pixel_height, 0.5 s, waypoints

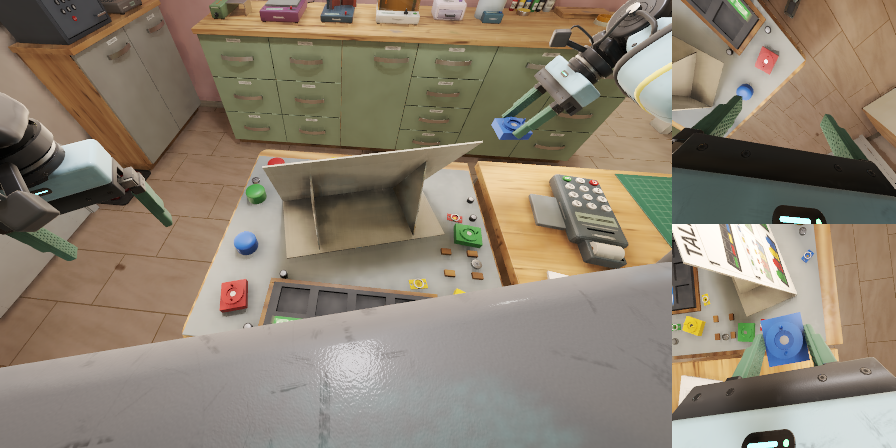R 398 326 513, -51 86 2, 1 -2 100, 54. L -298 288 194, 0 100 3, -89 1 -45, 110. Base. Head -9 54. Camera 587, 0 81 59, 100 0 0

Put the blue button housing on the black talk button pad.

R513124256498500499490 L117232298498500499500
